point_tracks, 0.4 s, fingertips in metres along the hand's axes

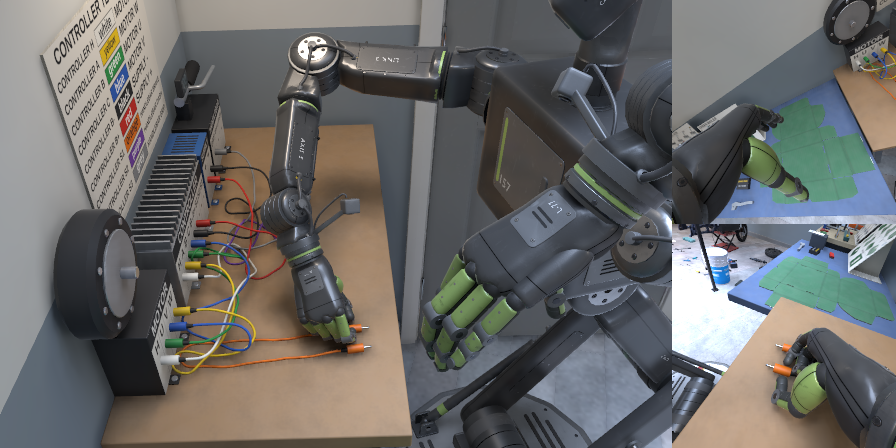R 27 173 1016, 44 68 58, 7 63 -78, 7, tips 17 31 106, 18 63 108, 6 43 74, -10 40 66, -21 39 60. L 138 84 534, 2 78 63, 96 -18 19, 96, tips 15 12 123, 21 -106 124, 4 -106 125, -13 -107 122, -28 -104 102. Base. Camera 1634, -2 -78 -63
0: (317.8, 282.5, 0.946)
1: (350.6, 321.7, 1.026)
2: (352.1, 334.3, 1.005)
3 thumb: (0.017, 0.031, 0.106)
4 index: (0.018, 0.063, 0.108)
5 middle: (0.006, 0.043, 0.074)
6 ring: (-0.010, 0.040, 0.066)
7 little: (-0.021, 0.039, 0.060)
10: (516.5, 210.7, 0.458)
11: (554.5, 306.2, 0.545)
12: (431.6, 334.7, 0.523)
13 thumb: (0.015, 0.012, 0.123)
14 index: (0.021, -0.106, 0.124)
15 middle: (0.004, -0.106, 0.125)
16 ring: (-0.013, -0.107, 0.122)
17 little: (-0.028, -0.104, 0.102)
base: (0.000, 0.000, 0.000)

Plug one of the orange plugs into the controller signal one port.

0: (317.8, 280.2, 0.956)
1: (350.2, 318.7, 1.038)
2: (351.8, 331.5, 1.016)
3 thumb: (0.017, 0.030, 0.107)
4 index: (0.018, 0.064, 0.108)
5 middle: (0.006, 0.043, 0.075)
10: (516.6, 210.2, 0.459)
11: (554.4, 305.9, 0.545)
12: (431.6, 334.3, 0.523)
